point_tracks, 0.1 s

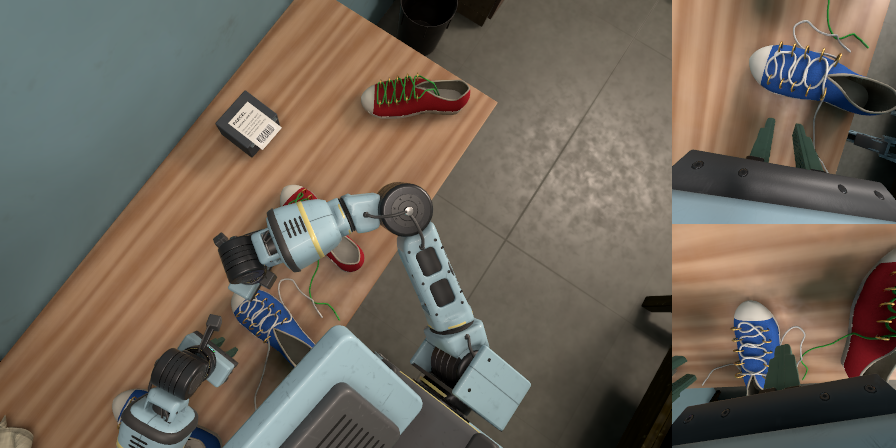R -166 126 1031, 3 29 96, 49 -84 24, 0. L -243 273 1008, 16 5 99, 81 56 -16, 26. Base. Camera 1175, 1 -19 -98
0: (250.5, 268.4, 0.916)
1: (259.2, 282.7, 1.028)
2: (263.9, 275.0, 1.033)
10: (200.5, 360.2, 0.890)
11: (233.1, 353.0, 1.004)
12: (217.0, 340.4, 1.012)
base: (0.000, 0.000, 0.000)

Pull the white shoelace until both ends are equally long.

0: (234.8, 270.3, 0.944)
1: (244.9, 288.4, 1.052)
2: (250.0, 281.2, 1.058)
10: (222.7, 372.7, 0.916)
11: (251.2, 359.9, 1.032)
12: (233.7, 350.1, 1.037)
